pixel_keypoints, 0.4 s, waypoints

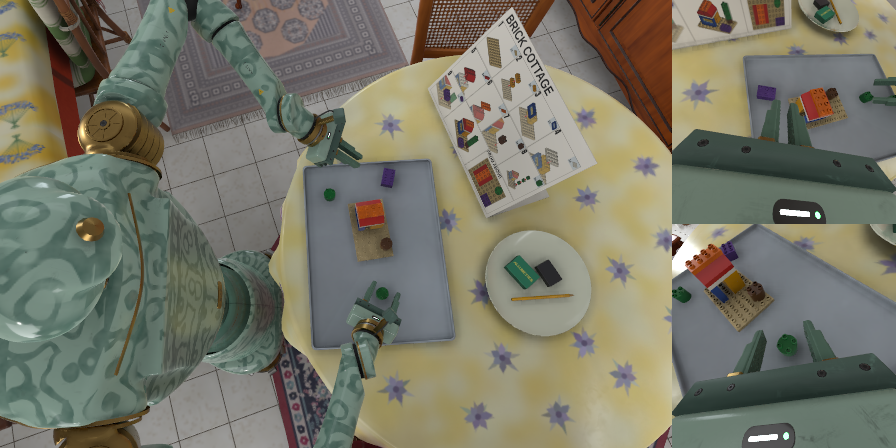R 119 168 971, 35 -54 76, 89 43 -11, 53. L 46 -154 950, 73 37 58, -27 93 -25, 12. Base. Camera 1039, 1 -25 -97

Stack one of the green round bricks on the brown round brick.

R531656530532593527558612527 L481366500 B500500500
